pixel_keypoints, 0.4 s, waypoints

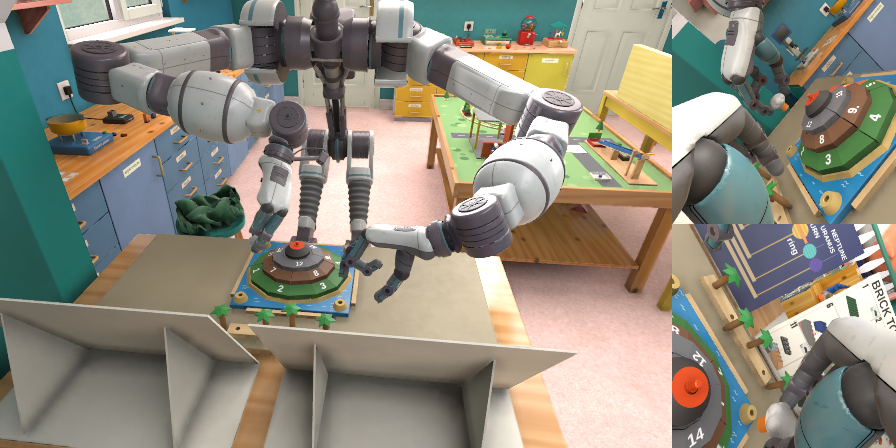R -167 29 922, -45 81 39, 11 48 -87, 18, tips 21 33 153, 22 85 154, 9 56 79. L 53 112 845, -45 80 40, 83 54 -15, 40, tips 21 -17 153, 21 -99 155, 9 -55 92. Base. Camera 648, 0 -85 -52

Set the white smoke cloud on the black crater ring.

R481433521458500512458507526t501513497i501488497m500500500 L556511500537595500514572499t500500500i500500500m500500500 B500500500
